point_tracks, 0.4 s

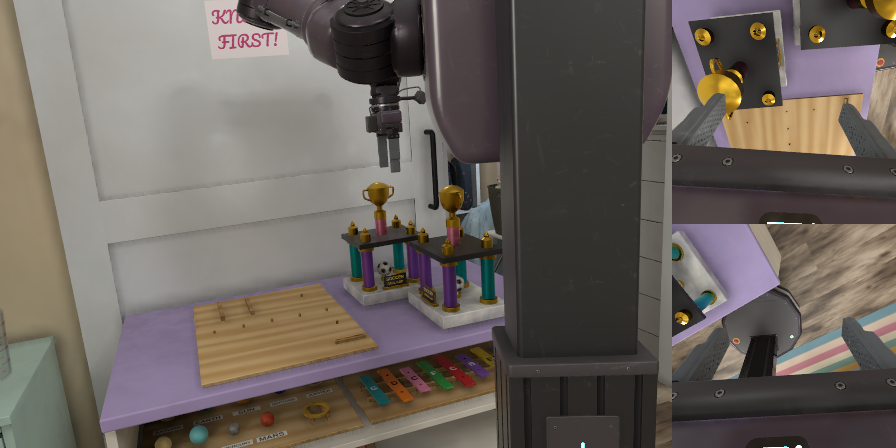R 504 -151 1087, 9 97 20, 99 -7 -14, 110. L 123 -137 1212, 9 97 21, 12 20 -97, 110. Base. Camera 459, -9 -97 -21
0: (579.9, 90.1, 1.062)
1: (546.9, 152.5, 1.096)
2: (613.4, 147.2, 1.078)
10: (384.5, 110.3, 1.187)
11: (394.8, 166.1, 1.149)
12: (382.5, 161.2, 1.275)
base: (0.000, 0.000, 0.000)

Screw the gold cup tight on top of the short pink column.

0: (579.9, 90.2, 1.063)
1: (546.9, 152.6, 1.096)
2: (613.3, 147.3, 1.078)
10: (393.7, 109.7, 1.142)
11: (404.8, 167.7, 1.103)
12: (391.0, 162.5, 1.230)
